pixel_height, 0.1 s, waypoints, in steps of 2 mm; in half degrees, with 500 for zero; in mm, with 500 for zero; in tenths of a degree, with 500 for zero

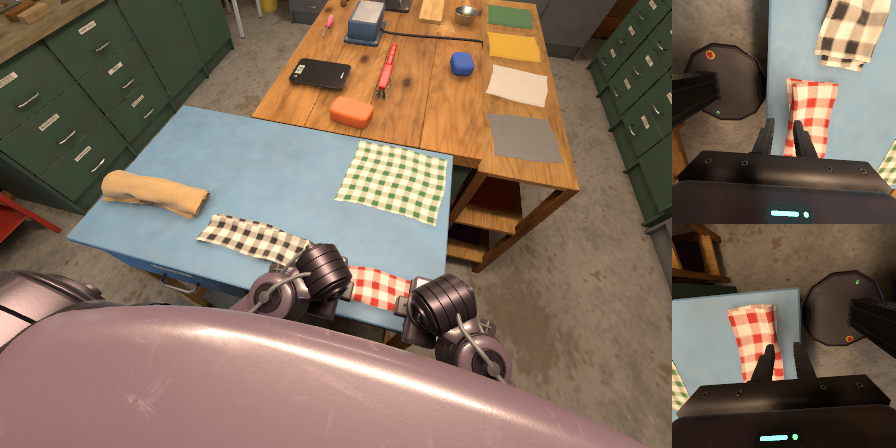R 152 582 129, 3 99 14, -26 14 -95, 26. L -11 582 175, 4 99 14, 26 -14 95, 26. Base. Camera 1518, 0 86 52, 100 0 0

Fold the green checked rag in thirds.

R409315468501500500503 L330294467 B500500500
